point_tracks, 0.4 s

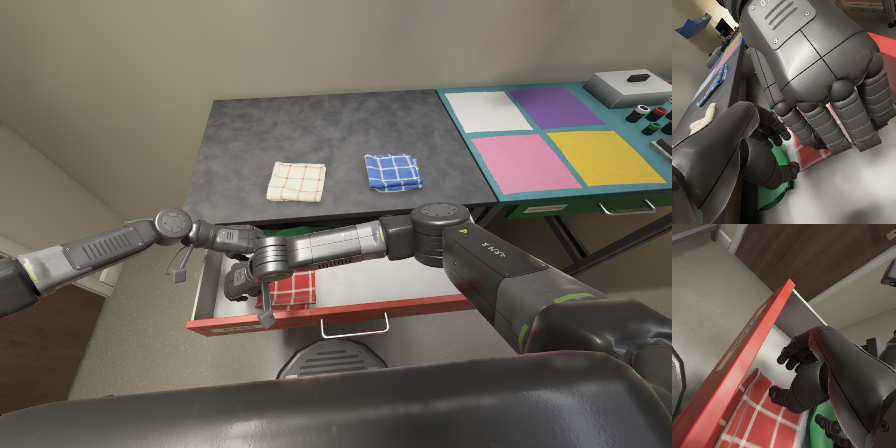R -208 177 635, 5 45 89, -99 11 0, 32, tips 15 23 124, 21 70 126, 4 70 125, -13 70 122, -27 73 110. L -217 93 688, 15 47 87, -98 17 8, 32, tips 15 -23 124, 21 -70 125, 4 -70 126, -12 -70 122, -28 -72 109. Base. Head -5 56. Camera 1412, 0 -55 -84
0: (232.8, 282.2, 0.528)
1: (262.5, 292.4, 0.635)
2: (242.1, 294.7, 0.635)
3: (0.015, 0.023, 0.124)
4: (0.021, 0.070, 0.126)
5: (0.004, 0.070, 0.125)
6: (-0.013, 0.070, 0.122)
7: (-0.027, 0.073, 0.110)
10: (233.1, 239.1, 0.583)
11: (246.3, 258.7, 0.690)
12: (264.5, 255.7, 0.685)
13: (0.015, -0.023, 0.124)
14: (0.021, -0.070, 0.125)
15: (0.004, -0.070, 0.126)
16: (-0.012, -0.070, 0.122)
17: (-0.028, -0.072, 0.109)
base: (0.000, 0.000, 0.000)
head: (-0.087, 0.976)

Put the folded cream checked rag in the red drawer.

0: (233.1, 281.2, 0.525)
1: (262.5, 291.8, 0.633)
2: (242.0, 294.1, 0.632)
5: (0.004, 0.070, 0.126)
6: (-0.013, 0.071, 0.122)
10: (233.1, 238.2, 0.580)
11: (246.0, 258.1, 0.687)
12: (264.3, 255.2, 0.683)
14: (0.021, -0.071, 0.126)
15: (0.004, -0.069, 0.126)
16: (-0.013, -0.070, 0.122)
head: (-0.085, 0.976)
